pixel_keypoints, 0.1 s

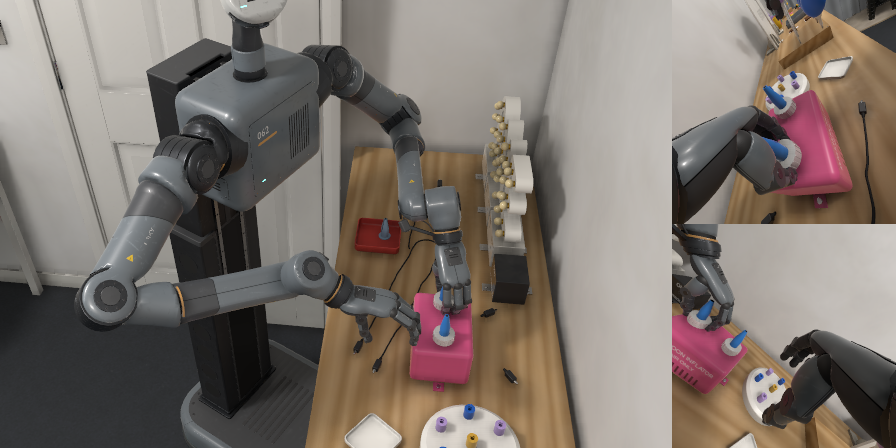R 106 211 1364, 31 79 52, 95 -20 -25, 75, tips 16 1 123, 28 92 124, 6 92 125, -17 92 121. L 243 171 1577, 0 75 66, -24 -64 73, 35, tips 15 -22 123, 26 -74 124, 6 -73 124, -14 -68 121. Base. Camera 1284, 0 -75 -66

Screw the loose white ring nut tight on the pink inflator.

R536592499531666499574655500t500500500i500500500m500500500r500500500 L611556500605603497604623504t506468489i498521494m500511497r500500500 B500500500
